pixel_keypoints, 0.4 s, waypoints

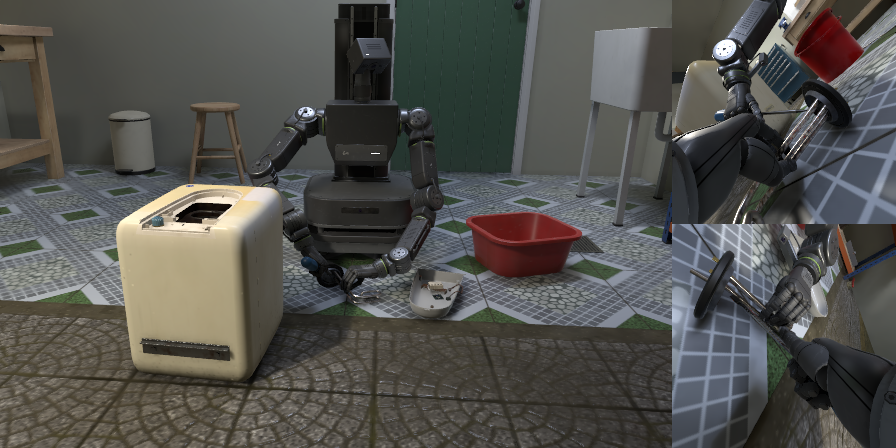R -70 186 1670, -20 98 3, 98 20 -5, 0, tips 54 81 66, 19 39 47, 5 26 51, -8 22 49, -23 31 59. L 33 213 1747, -55 82 11, 80 49 33, 0, tips 14 -33 103, 17 -49 105, 2 -42 104, -10 -41 102, -24 -47 92. Base. Camera 779, 0 -95 -31

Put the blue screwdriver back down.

R480514478470570477476572477t499499501i500502499m499503499r499502495l500501497 L529554503511599503507595503t505462474i499526487m502511494r501505497l501503499 B500500500
